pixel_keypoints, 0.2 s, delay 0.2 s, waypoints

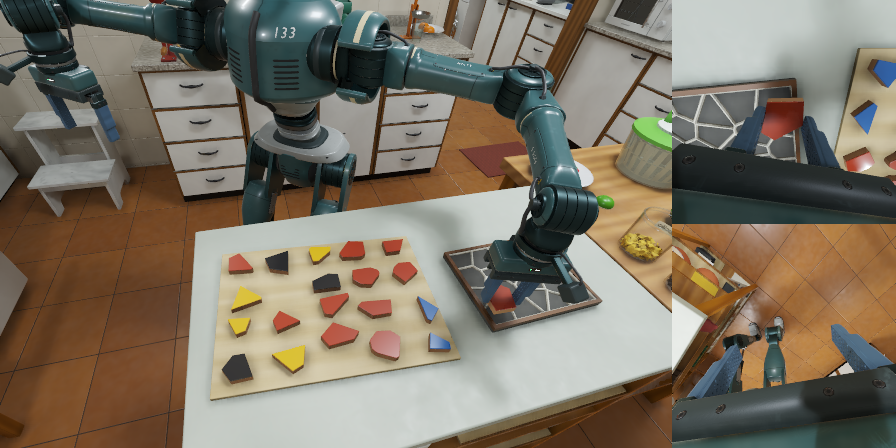R -510 -198 691, -4 72 69, -93 -29 24, 110. L 300 130 602, -6 72 70, -100 -8 0, 46. Base. Camera 1441, 5 -72 -69

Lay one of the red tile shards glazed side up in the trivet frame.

R225266500 L698547510651610506683612511 B500500500
